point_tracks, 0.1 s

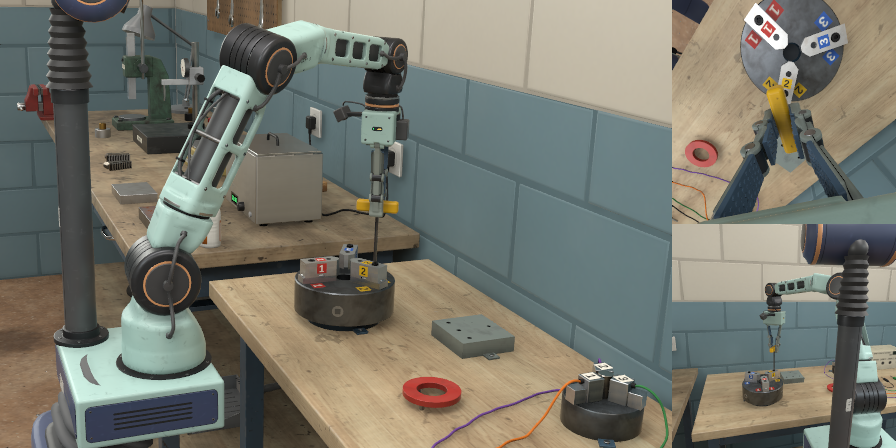R 79 -37 1795, -3 96 26, 19 -25 95, 16. Base. Camera 690, 3 -96 -27
0: (379.4, 141.0, 1.763)
1: (375.2, 205.6, 1.777)
2: (378.1, 201.2, 1.812)
base: (0.000, 0.000, 0.000)

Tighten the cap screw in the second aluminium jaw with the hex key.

0: (379.4, 141.2, 1.764)
1: (377.9, 204.8, 1.786)
2: (375.5, 202.3, 1.805)
